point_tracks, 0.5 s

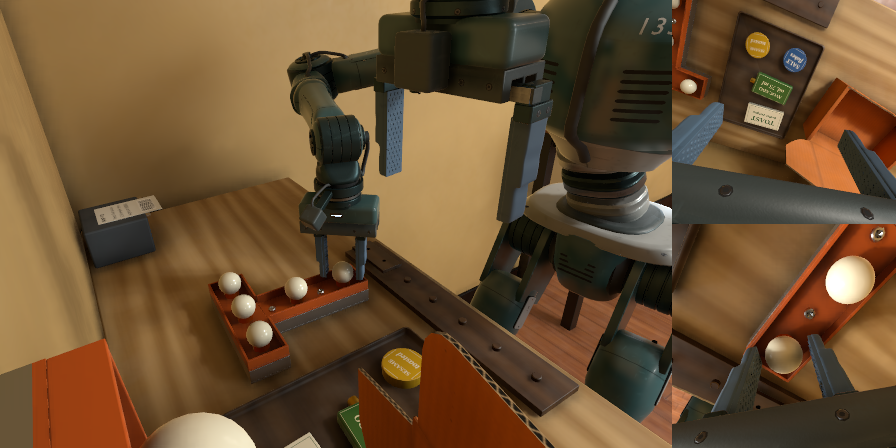R 9 70 702, 4 88 48, -98 -6 18, 46. L 87 -36 362, 4 88 48, 63 35 -69, 110. Base. Camera 452, -4 -88 -48
0: (338.3, 198.4, 0.644)
1: (361.9, 269.6, 0.696)
2: (320.5, 266.4, 0.708)
10: (456.4, 14.4, 0.305)
11: (516.8, 204.2, 0.317)
12: (386.0, 158.4, 0.407)
base: (0.000, 0.000, 0.000)

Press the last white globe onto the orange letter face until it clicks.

0: (357.2, 142.1, 0.629)
1: (387.1, 219.5, 0.678)
2: (330.4, 216.4, 0.694)
